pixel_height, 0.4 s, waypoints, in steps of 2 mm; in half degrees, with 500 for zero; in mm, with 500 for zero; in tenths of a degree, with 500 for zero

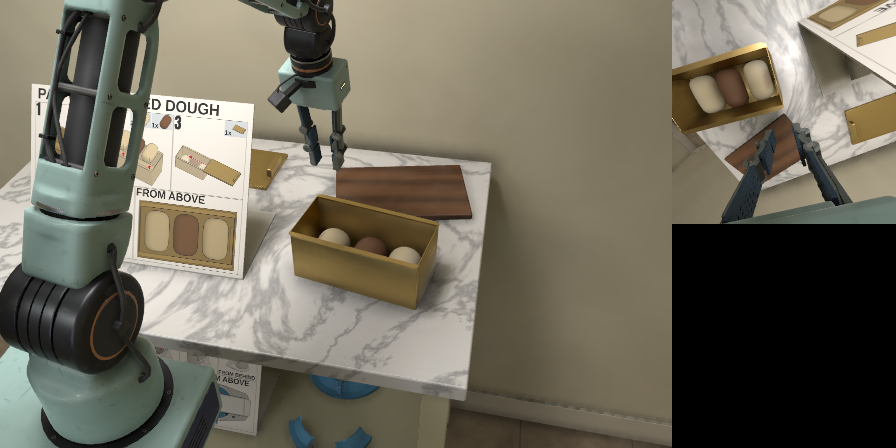R -38 632 968, 7 99 13, -91 1 41, 30. Base. Camera 1684, -2 63 78, 100 3 0

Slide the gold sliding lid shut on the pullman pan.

R287122522502498500500 B500500500
